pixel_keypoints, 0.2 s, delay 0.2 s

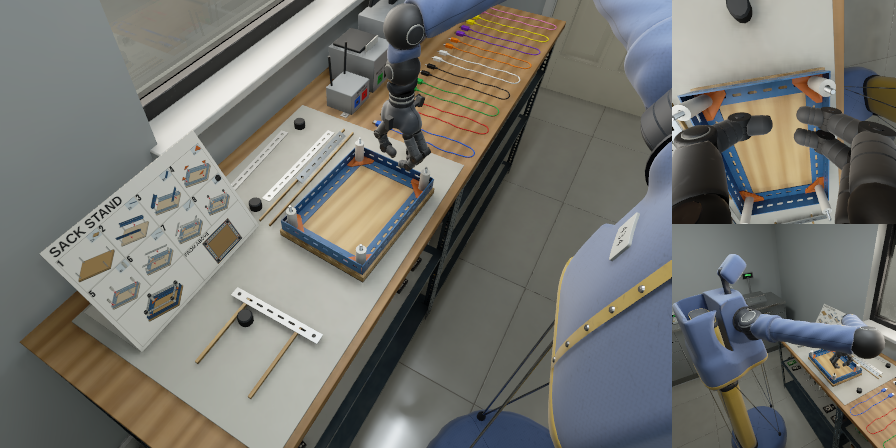R 167 -170 1257, 7 68 73, 67 51 -54, 26, tips 0 -25 158, 15 24 160, -15 24 160. Base. Camera 987, -2 -64 -77

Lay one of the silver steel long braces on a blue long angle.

R513343527509394523520402529t500500500i500500500m500500500 B500500500
